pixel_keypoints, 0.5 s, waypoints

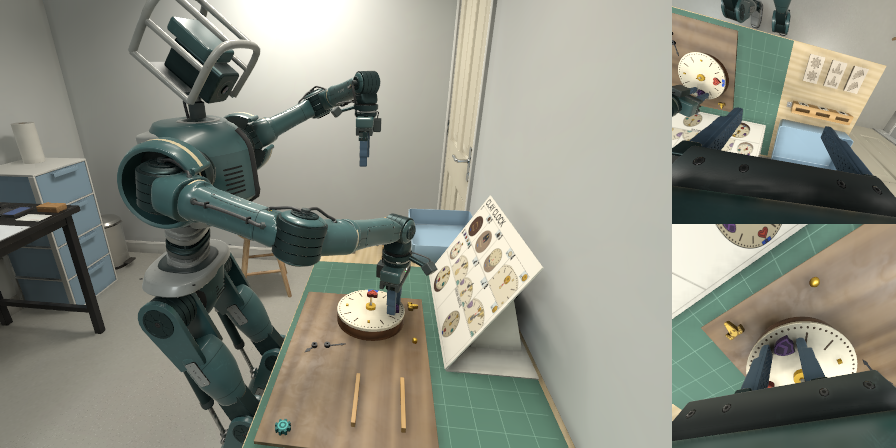R 145 203 963, 0 92 38, -41 35 -84, 35. L 85 -197 1141, 0 92 38, 13 -38 91, 110. Base. Camera 1420, -1 -92 -39

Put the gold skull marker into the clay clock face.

R560548496560602500554621493 L528338500529393500526407500 B500500500
